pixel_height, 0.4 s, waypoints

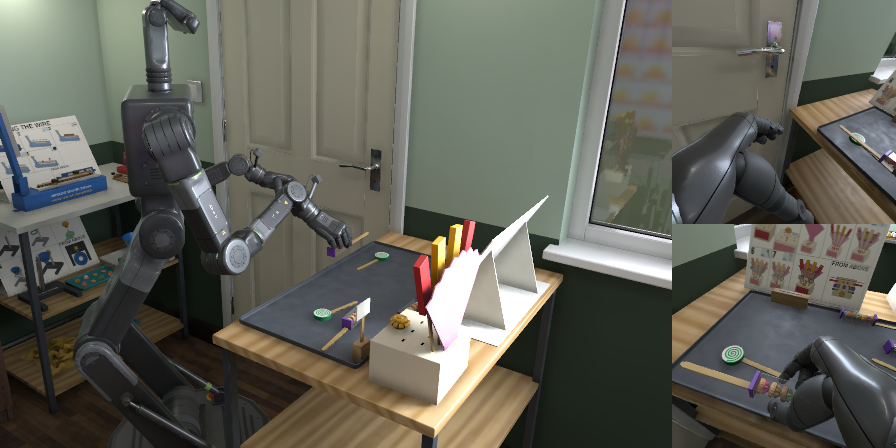R 30 709 1737, 30 86 42, 82 0 -57, 13, tips 15 26 124, 15 64 125, 6 43 70, -10 41 62, -21 40 56. L -122 649 1943, 53 70 -47, -73 10 -67, 96, tips 15 12 123, 21 -106 124, 4 -106 125, -13 -107 122, -28 -104 102. Base. Camera 789, 1 35 94, 100 -2 0

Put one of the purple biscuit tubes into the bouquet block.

R355237134462468501487t500505499i501496499m500500500r500500500l500500500 L295201140500500500500 B500500500
